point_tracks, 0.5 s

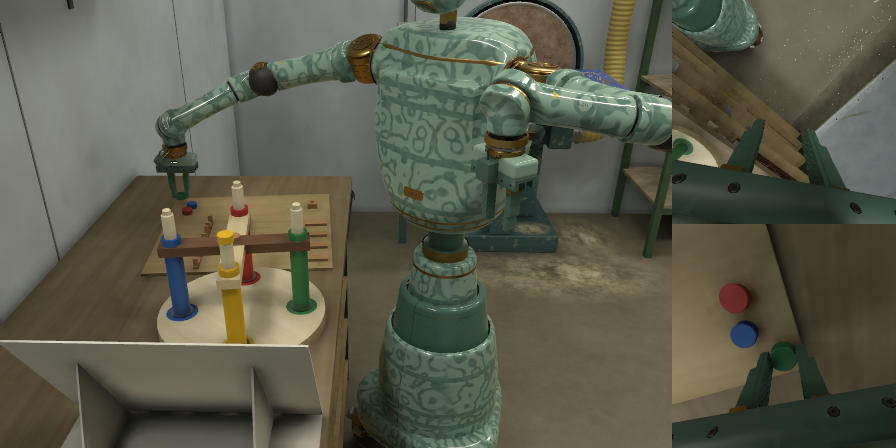R -457 -91 1825, 1 89 45, -100 -1 5, 28. L 281 -11 1068, 3 89 45, 44 39 -81, 44. Base. Camera 769, -2 -89 -45
0: (174.8, 153.8, 1.771)
1: (188.0, 192.3, 1.824)
2: (172.0, 192.1, 1.826)
10: (503.9, 151.0, 1.014)
11: (510.3, 224.0, 1.042)
12: (485.9, 209.9, 1.093)
base: (0.000, 0.000, 0.000)

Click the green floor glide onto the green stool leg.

0: (179.0, 140.4, 1.705)
1: (187.9, 180.8, 1.758)
2: (180.8, 180.7, 1.759)
10: (503.9, 150.9, 1.014)
11: (510.4, 224.0, 1.041)
12: (485.8, 209.8, 1.094)
